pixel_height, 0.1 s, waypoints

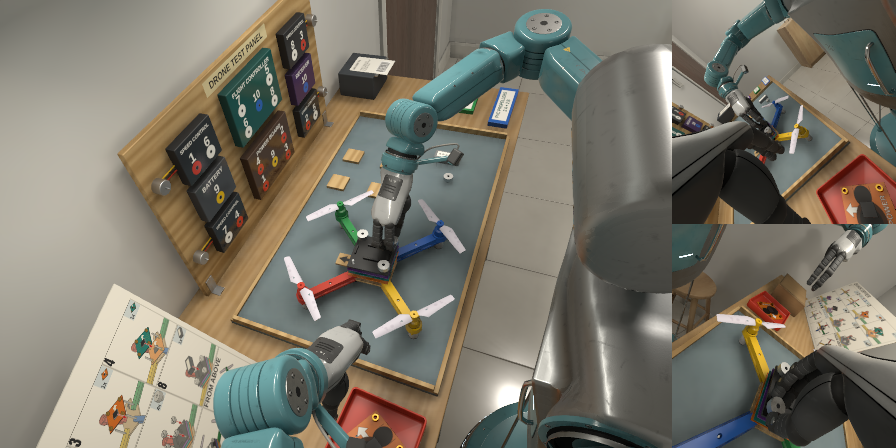R 32 678 547, 0 100 2, -53 2 -85, 14, tips 15 33 123, 24 64 125, 6 62 124. L -55 596 238, 0 100 0, -40 0 -92, 96, tips 15 12 123, 21 -104 125, 4 -106 125. Base. Camera 778, -8 75 66, 99 11 0

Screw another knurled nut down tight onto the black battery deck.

R392237100499556501486t502507498i499494499m500497499 L344382182t500500500i500499500m500501500 B500500500
